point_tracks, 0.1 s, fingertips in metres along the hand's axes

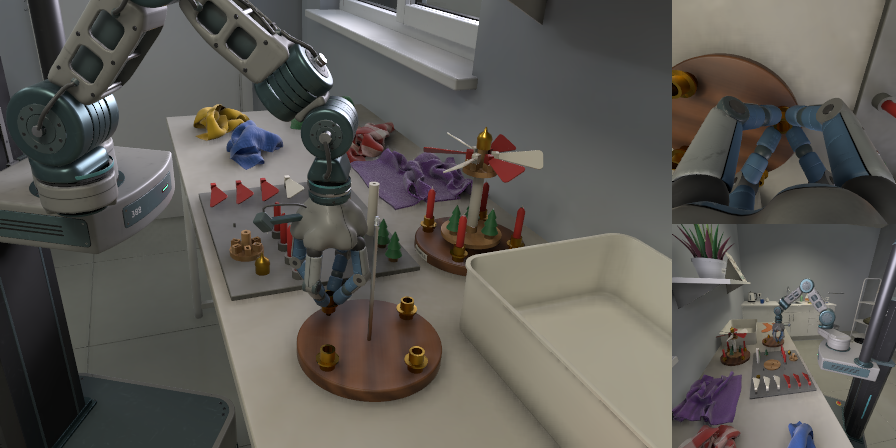R -12 103 896, -2 88 47, 43 -41 80, 15, tips 0 -17 156, 16 0 157, 0 17 157, -18 0 157. Base. Camera 563, 3 -89 -45
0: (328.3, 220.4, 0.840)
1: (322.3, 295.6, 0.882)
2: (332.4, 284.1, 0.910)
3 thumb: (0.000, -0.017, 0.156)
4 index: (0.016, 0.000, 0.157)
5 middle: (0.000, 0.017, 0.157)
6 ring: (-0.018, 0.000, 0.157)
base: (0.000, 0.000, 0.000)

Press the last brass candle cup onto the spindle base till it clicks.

0: (328.1, 225.5, 0.843)
1: (324.4, 297.6, 0.891)
2: (330.2, 290.9, 0.907)
3 thumb: (0.000, -0.008, 0.152)
4 index: (0.000, 0.000, 0.148)
5 middle: (0.000, 0.000, 0.148)
6 ring: (-0.002, 0.000, 0.148)
